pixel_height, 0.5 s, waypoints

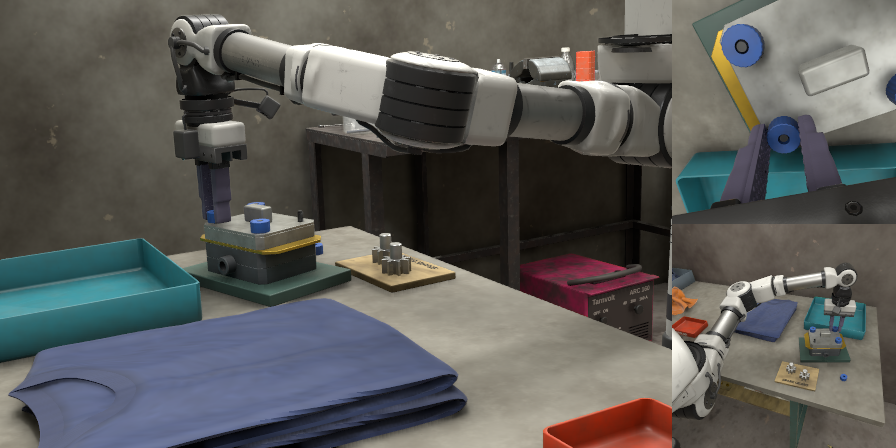R -173 228 1137, 0 100 1, 58 1 -81, 24. Base. Camera 328, -1 22 98, 100 6 0

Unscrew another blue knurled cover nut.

R215211099500443500476 B500500500
